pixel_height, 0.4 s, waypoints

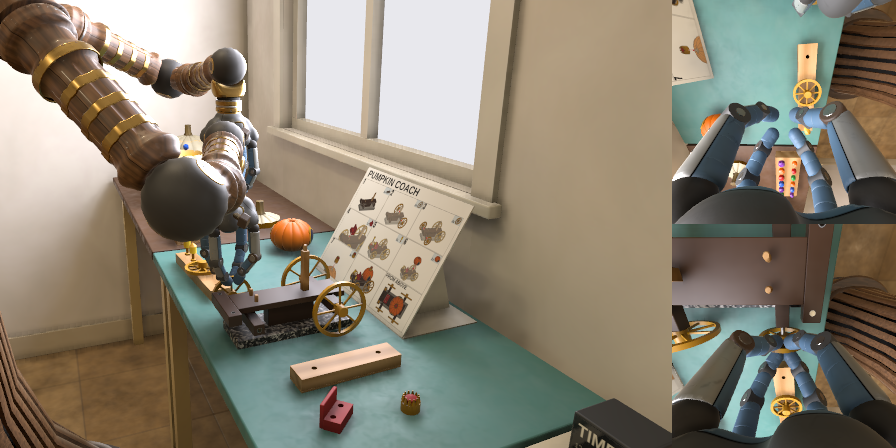R -209 455 1105, 3 100 -5, -95 4 31, 10, tips 0 -16 178, 15 -2 178, -1 13 178, -14 1 178. L -242 315 1314, 0 100 0, -31 0 -95, 28, tips 0 24 178, 24 0 179, 0 -24 178, -24 0 179. Base. Camera 546, 1 29 96, 100 -3 0

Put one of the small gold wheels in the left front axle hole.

R231277090500500500490t499510494i487509493m508484490r515490491 L230188230500500500499t500500500i500500500m500500500r500500500 B500500500
